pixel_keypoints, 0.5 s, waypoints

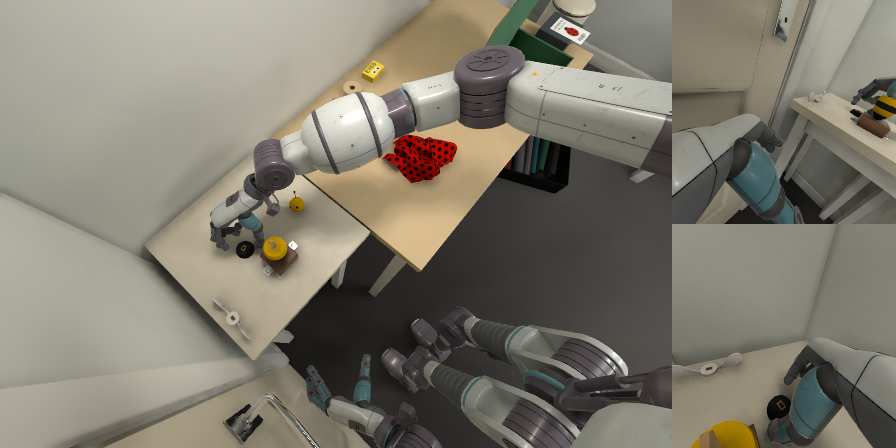R -244 50 801, 1 69 73, -100 7 -5, 40, tips 21 16 153, 22 100 155, 9 54 93. L 9 364 792, -16 -47 87, 97 -21 7, 119, tips 21 14 152, 30 -130 154, 6 -130 154. Base. Camera 1611, 2 -36 -93

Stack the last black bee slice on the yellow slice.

R396483524415531521398532522t500509500i500489500m500500500 L512782500m500500500 B499499500
